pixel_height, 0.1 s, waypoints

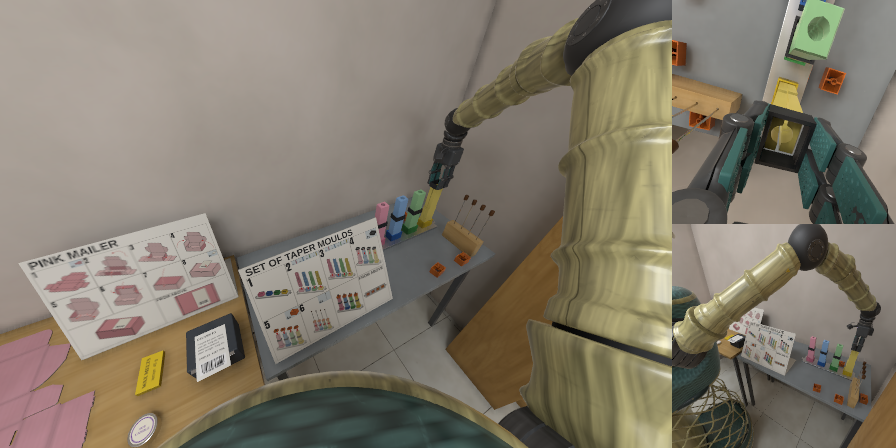R 413 477 786, 1 100 0, -46 0 89, 37. Base. Camera 722, 0 67 74, 100 0 0

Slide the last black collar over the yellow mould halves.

R433193182500501500494 B500500500
